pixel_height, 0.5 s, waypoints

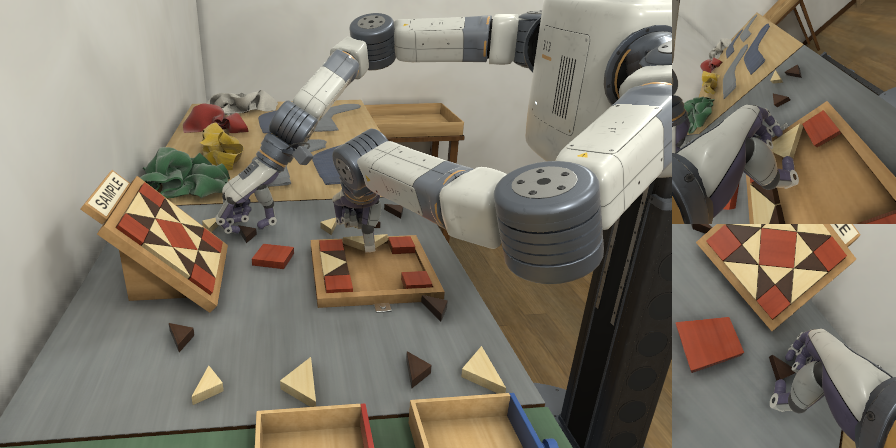R -170 468 950, 0 100 0, -92 0 -40, 20, tips 17 22 106, 17 70 107, 6 44 74, -10 40 66, -21 39 59. L 53 452 875, 3 100 1, 8 1 -100, 23, tips 17 -21 107, 17 -71 108, 6 -45 63, -10 -42 56, -22 -42 51. Camera 475, 0 43 90, 100 0 0

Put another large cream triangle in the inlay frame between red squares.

R248232006500500500499t500501500i499501501m500500500r500500501l500500499 L365244018500500500485t500493498i501508497m500500500r499500501l500500500
